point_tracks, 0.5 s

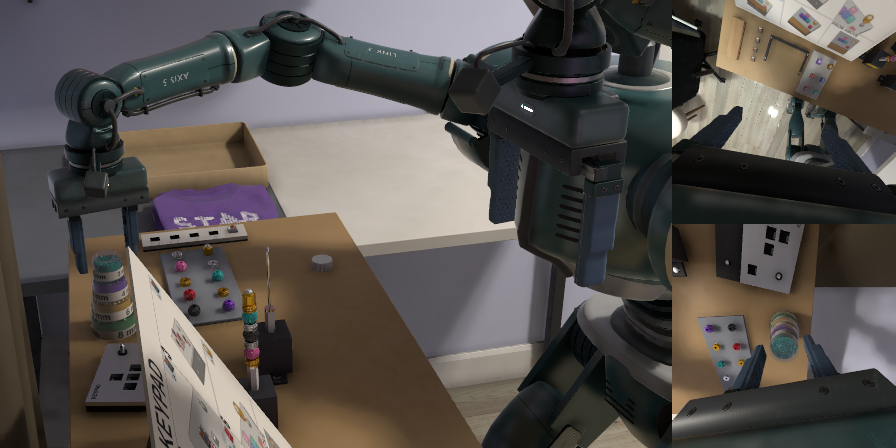R -289 42 1230, 0 91 42, -90 19 -40, 53. L 161 9 759, 0 91 42, -39 -38 84, 110. Base. Camera 654, 0 -91 -42
0: (95.9, 167.6, 1.180)
1: (134.1, 250.7, 1.245)
2: (77.0, 262.2, 1.216)
10: (556.7, 85.7, 0.709)
11: (498.5, 204.5, 0.813)
12: (593.4, 270.6, 0.704)
base: (0.000, 0.000, 0.000)

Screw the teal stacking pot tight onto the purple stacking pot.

0: (95.7, 166.8, 1.180)
1: (113.7, 243.2, 1.263)
2: (97.4, 268.8, 1.197)
10: (556.8, 85.9, 0.709)
11: (498.6, 204.6, 0.813)
12: (593.5, 270.8, 0.704)
